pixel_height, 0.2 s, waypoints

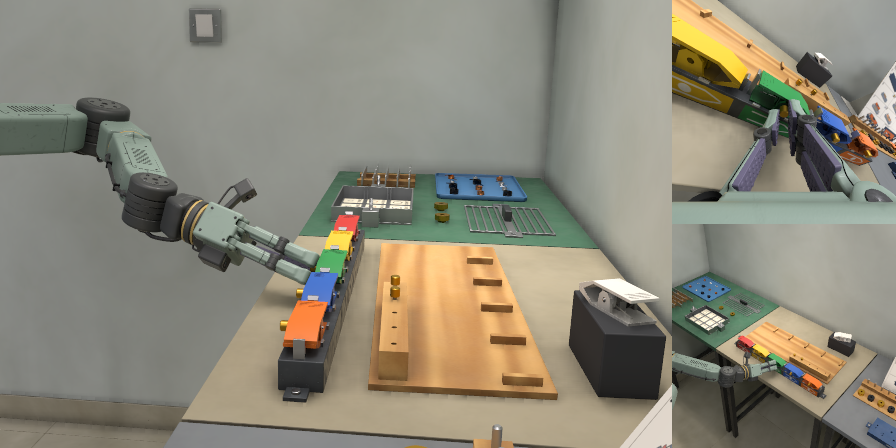R -41 303 946, 90 28 -32, -11 -58 -81, 11. Base. Camera 350, 0 25 97, 100 -1 0

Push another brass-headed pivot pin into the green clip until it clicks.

R302267046500500501489 B500500500
